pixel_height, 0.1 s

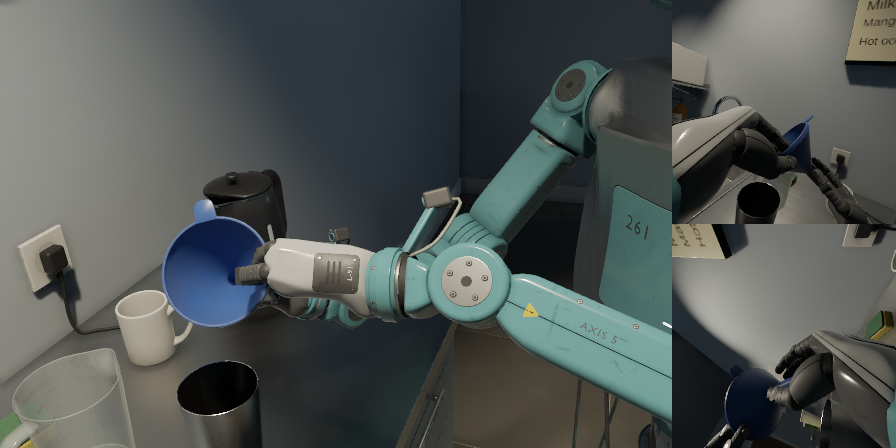R -145 349 623, -8 -62 -78, -100 0 10, 23, tips 15 28 124, 21 65 125, 4 66 125. L -97 310 556, -55 42 72, 82 40 40, 0, tips 15 -38 124, 20 -51 126, 4 -52 125. Camera 600, -3 43 90, 100 8 0

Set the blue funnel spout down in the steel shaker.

R237269244500500500516t500490500i500511500m500510500 L265267290t501488496i500509497m500503498
